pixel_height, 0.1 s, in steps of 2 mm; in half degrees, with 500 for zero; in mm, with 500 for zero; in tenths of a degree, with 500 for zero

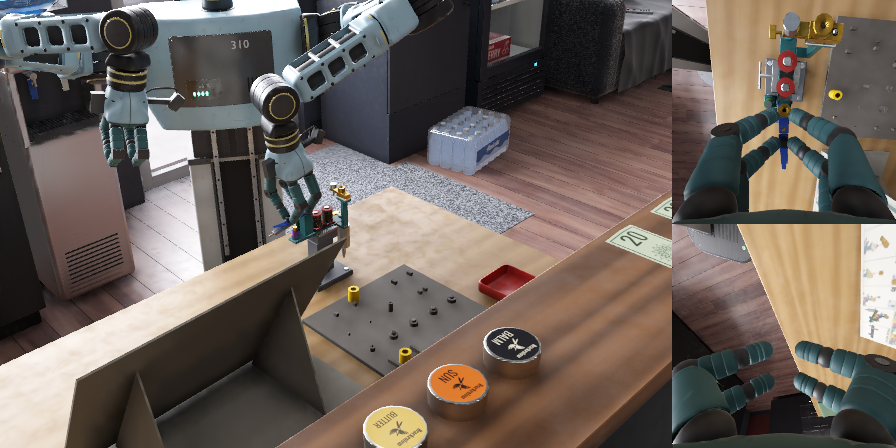R -359 519 1124, -19 98 -8, 40 0 -92, 18, tips 19 -17 109, 19 17 109, -19 17 109, -19 -17 109. L -91 655 1216, 10 99 10, 72 0 -70, 7, tips 18 12 130, 19 -12 131, -19 -11 131, -19 11 131. Base. Camera 1639, -1 49 87, 100 3 0

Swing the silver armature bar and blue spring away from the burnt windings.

R122166560t500500500i500500500m500500500r500500500 L295208493502501498493t500493497i499512495m499514493r499485493 B500500500
